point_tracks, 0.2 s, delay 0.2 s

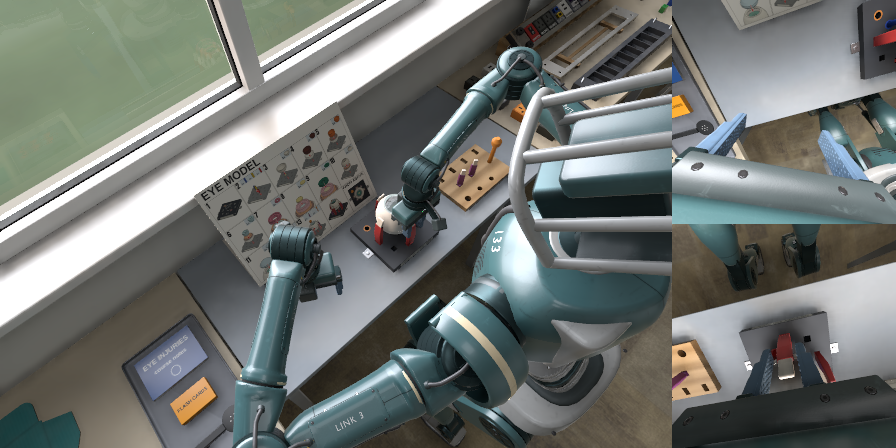R 190 9 993, 9 52 85, -76 59 -28, 32. L -49 140 808, 9 51 85, 98 -21 3, 100. Base. Camera 970, -9 -52 -85
0: (415.8, 198.6, 0.892)
1: (419.5, 220.4, 1.000)
2: (404.6, 232.8, 0.986)
10: (301.1, 268.1, 0.705)
11: (339.8, 286.7, 0.809)
12: (281.1, 299.5, 0.806)
base: (0.000, 0.000, 0.000)

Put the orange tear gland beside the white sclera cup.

0: (417.6, 187.9, 0.861)
1: (421.1, 211.7, 0.970)
2: (405.7, 224.3, 0.955)
